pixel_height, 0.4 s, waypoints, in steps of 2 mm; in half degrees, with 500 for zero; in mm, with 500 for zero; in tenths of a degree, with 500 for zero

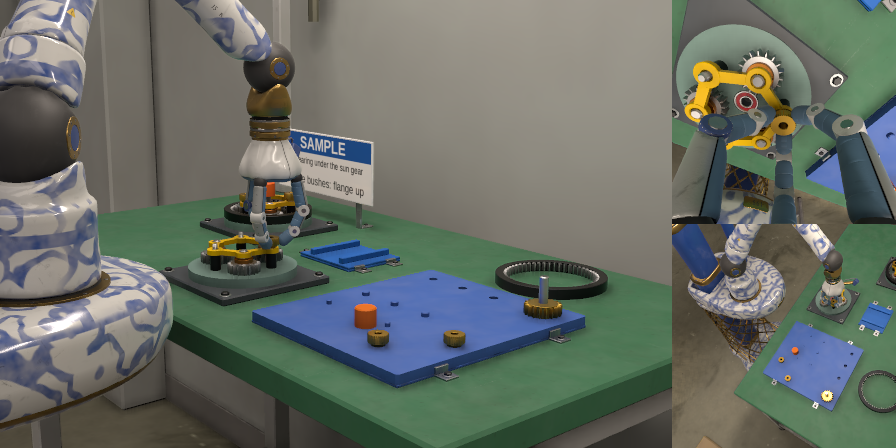R -98 330 1380, -1 100 0, 66 1 -75, 20, tips 0 -18 146, 15 8 146, -16 9 146. Base. Camera 1223, 0 22 98, 100 0 0

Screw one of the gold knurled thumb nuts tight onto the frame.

R270235447499607500485t500519490i477491486m521484485 B500500500
